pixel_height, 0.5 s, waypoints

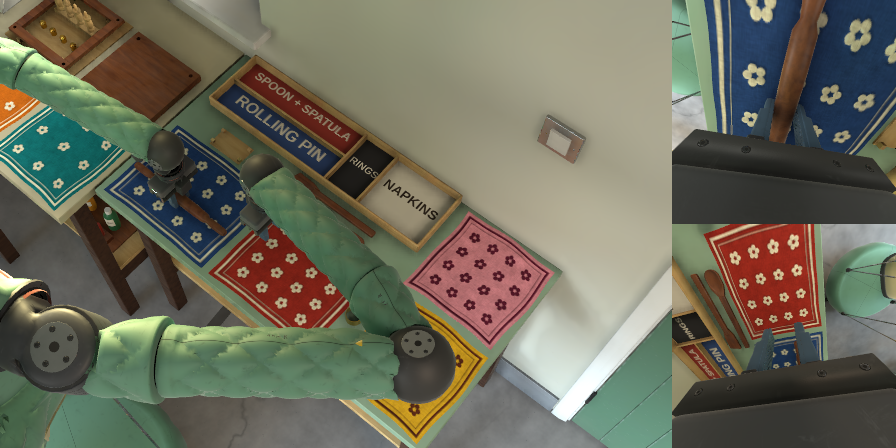R -132 1586 833, 0 100 0, -64 0 -76, 30. L -372 1791 1024, 0 100 0, 65 0 76, 27. Base. Camera 1809, 0 88 47, 100 0 0

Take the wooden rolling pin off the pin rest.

R260227208500499500503 L178197017500500500513 B500500500
